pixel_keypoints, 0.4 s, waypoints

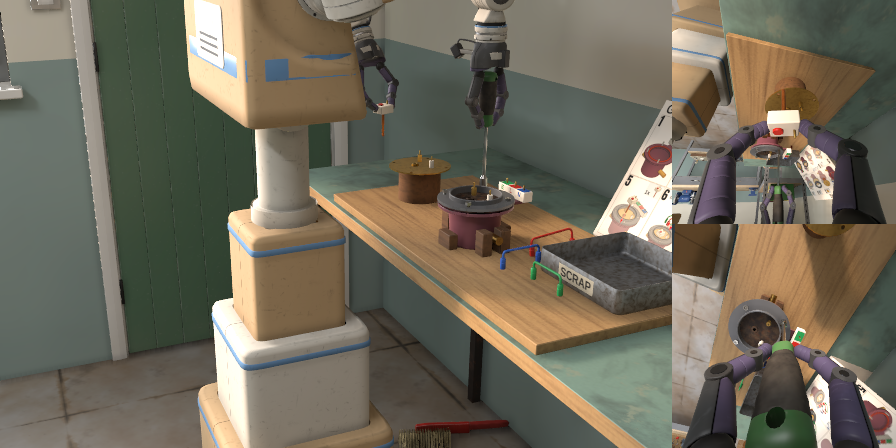R 289 -201 1569, 1 94 33, 73 -24 64, 23, tips 0 -21 146, 0 19 146. L 105 -272 1859, 30 95 -7, 80 -21 56, 31, tips 0 24 146, 0 -23 146. Base. Camera 591, -1 -94 -34

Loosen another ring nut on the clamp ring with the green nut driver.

R652248500648345501649341499t500516494i500478490 L529245499551318498539321502t500489496i500516494 B500500500
